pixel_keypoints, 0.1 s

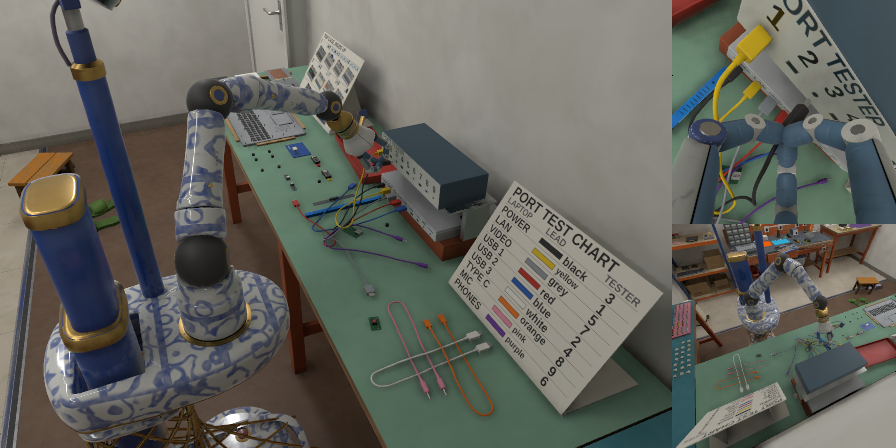R 124 -168 1535, 58 51 64, 58 29 -76, 0, tips 0 -7 134, 6 4 131, -6 7 134. Base. Camera 1722, -3 -82 -57

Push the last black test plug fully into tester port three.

R519370500539407502546411498t500515488i485491486m519485480 B500500500
